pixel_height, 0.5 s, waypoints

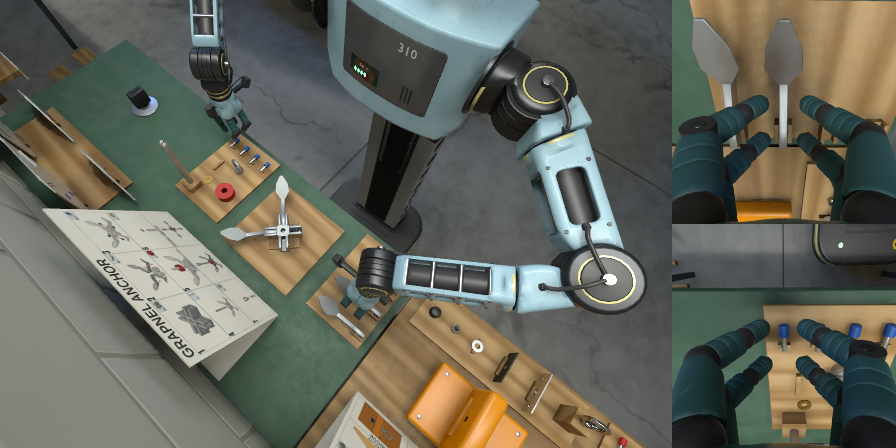R -267 783 618, 0 100 0, 76 0 -65, 21, tips 19 -19 131, 19 19 131, -19 19 131, -19 -19 131. L 84 772 144, -1 100 0, 65 0 76, 24, tips 19 20 131, 19 -20 131, -19 -20 131, -19 20 131. Base. Camera 843, 3 92 38, 100 -3 0

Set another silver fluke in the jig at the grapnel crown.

R233127059t500500500i500500500m500500500r500500500 L359298020500500500499t500501500i500499500m500499500r500501500 B500500500
